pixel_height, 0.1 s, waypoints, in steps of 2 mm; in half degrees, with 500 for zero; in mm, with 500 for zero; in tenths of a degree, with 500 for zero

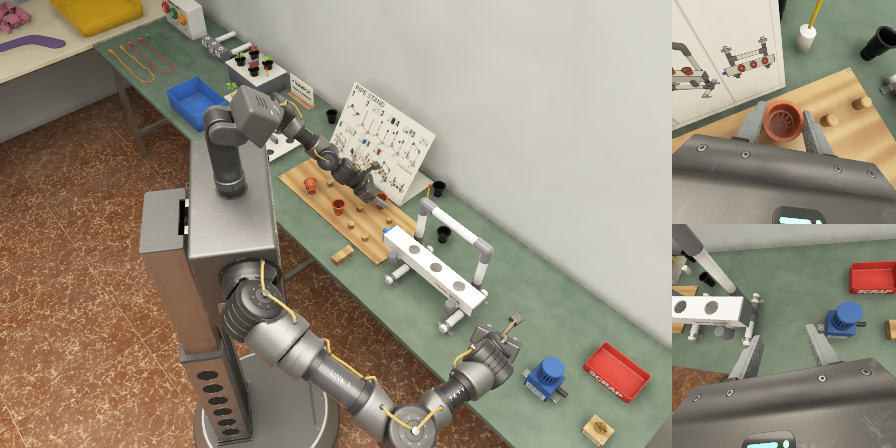R 421 1278 707, 39 70 59, 84 0 -55, 60. L 164 1482 1382, 68 73 6, 9 0 -100, 49. Base. Camera 2294, 0 76 65, 100 0 0

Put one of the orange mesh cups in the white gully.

R500335508500500500500 L382198406500500500494 B500500500
